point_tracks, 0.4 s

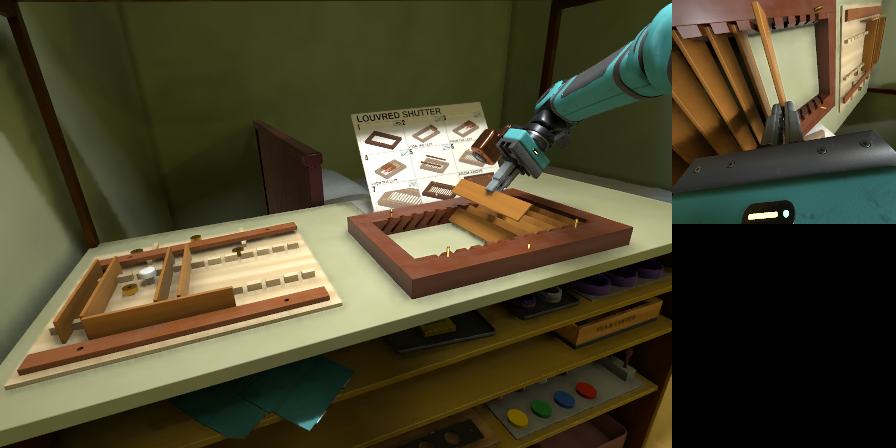R 347 -77 775, -61 78 9, -73 -52 -44, 5. Base. Camera 346, -7 -93 -37
0: (529.5, 144.0, 0.764)
1: (496.2, 191.2, 0.780)
2: (490.1, 184.8, 0.769)
base: (0.000, 0.000, 0.000)

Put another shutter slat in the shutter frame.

0: (529.7, 156.7, 0.775)
1: (496.0, 202.1, 0.789)
2: (491.3, 197.0, 0.780)
